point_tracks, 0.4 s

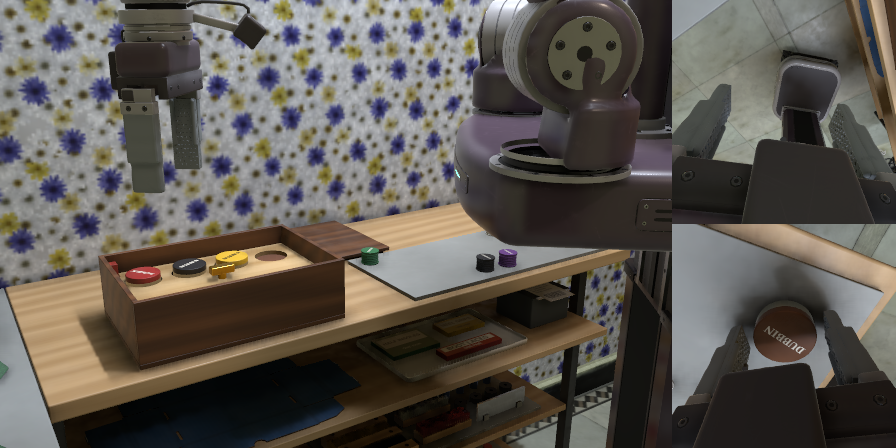R 523 12 1491, 1 96 29, 87 14 -48, 72. L -167 -56 683, 1 96 29, 14 -29 95, 94. Camera 484, -1 -96 -29
0: (579.3, 175.0, 1.456)
1: (552.6, 225.7, 1.513)
2: (595.9, 231.7, 1.469)
10: (158.2, 43.0, 0.648)
11: (188.4, 155.6, 0.737)
12: (145.3, 179.9, 0.629)

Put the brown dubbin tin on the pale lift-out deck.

0: (579.2, 175.0, 1.456)
1: (559.8, 226.7, 1.505)
2: (588.4, 230.6, 1.476)
10: (158.0, 43.1, 0.648)
11: (188.3, 155.6, 0.737)
12: (145.4, 180.0, 0.629)
